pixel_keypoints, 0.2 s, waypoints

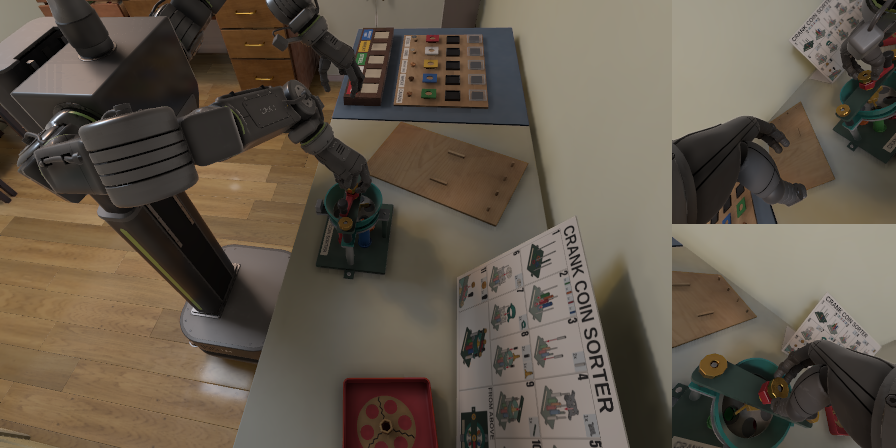R 32 -81 743, 10 59 80, 91 27 -31, 19, tips 8 23 104, 21 54 105, 6 56 105, -8 36 47, -18 35 42. L 10 -301 815, 10 59 80, -93 -23 28, 49, tips 13 -8 104, 20 -70 105, 6 -70 105, -8 -34 55, -18 -32 50. Base. Camera 1556, -10 -59 -80

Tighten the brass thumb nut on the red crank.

R510372500509437496519442502t511520493i497490497m499490496r500499500l500500500 L498218500t500500500i500500500m500500500r500500499l501500500 B500500500
